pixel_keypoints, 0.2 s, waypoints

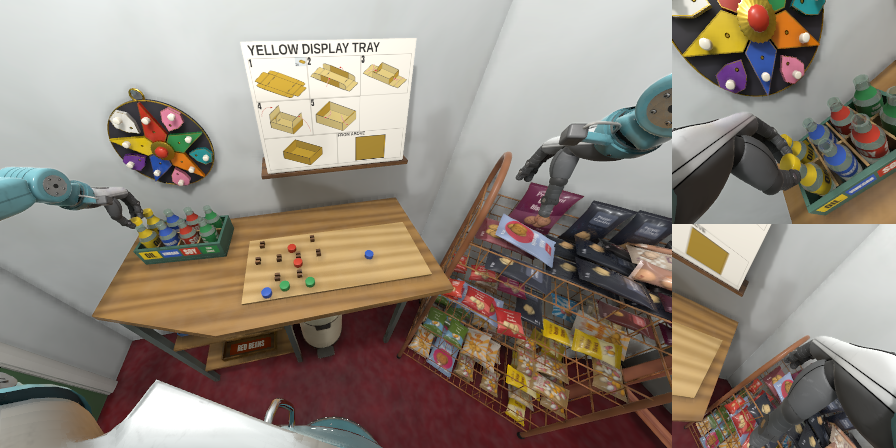R 382 -63 432, 0 72 70, 26 -67 69, 96, tips 15 -12 123, 21 106 124, 4 106 125. L -574 -11 636, 1 70 71, 20 70 -69, 21, tips 15 -29 124, 21 -66 125, 4 -65 125. Base. Camera 594, 0 -72 -70

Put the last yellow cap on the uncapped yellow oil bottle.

R742356500 L268444506297499514302489497t501490497i500506499m500504499 B500500500
